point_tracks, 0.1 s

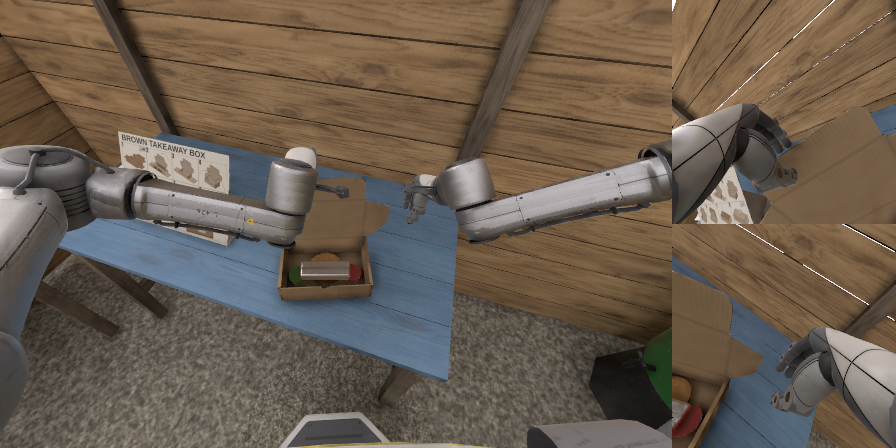R 189 -31 705, -17 62 77, 13 -76 64, 32, tips 15 27 134, 25 74 136, 6 74 136, -11 75 131. L -64 -103 678, -2 31 95, 4 95 -31, 32, tips 15 -27 134, 25 -75 135, 7 -75 135, -11 -76 131. Base. Camera 763, 0 -64 -76
0: (429.5, 175.7, 0.613)
1: (409.5, 218.4, 0.689)
2: (408.7, 203.6, 0.722)
3: (0.015, 0.027, 0.134)
4: (0.025, 0.074, 0.136)
5: (0.006, 0.074, 0.136)
6: (-0.011, 0.075, 0.131)
10: (304.9, 154.3, 0.564)
11: (309.0, 190.9, 0.670)
12: (308.8, 171.7, 0.686)
13: (0.015, -0.027, 0.134)
14: (0.025, -0.075, 0.135)
15: (0.007, -0.075, 0.135)
16: (-0.011, -0.076, 0.131)
base: (0.000, 0.000, 0.000)

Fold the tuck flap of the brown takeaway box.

0: (429.5, 175.7, 0.613)
1: (409.5, 218.4, 0.689)
2: (408.7, 203.6, 0.721)
3: (0.014, 0.027, 0.134)
10: (304.9, 157.3, 0.575)
11: (309.1, 192.8, 0.681)
12: (308.8, 173.8, 0.697)
15: (0.007, -0.076, 0.135)
16: (-0.011, -0.075, 0.131)
